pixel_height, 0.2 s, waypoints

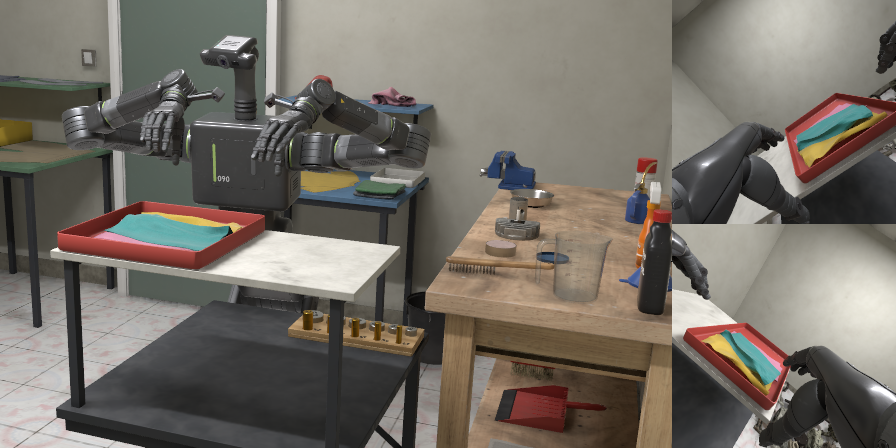R -364 315 1812, 2 90 -44, -10 -44 -89, 95, tips 15 -8 124, 21 101 125, 4 102 125, -13 102 122, -28 101 104. L -134 316 1733, -23 89 -39, 34 45 83, 96, tips 15 10 124, 21 -104 125, 4 -104 126, -13 -104 122, -28 -103 103. Base. Camera 767, 1 25 97, 100 -3 0

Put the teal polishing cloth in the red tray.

R169152452500500500501t500496499i500504499m500504500r500505500l500504498 L269162451500500500500t500502499i500498500m500498500r500497500l500498499 B500500500
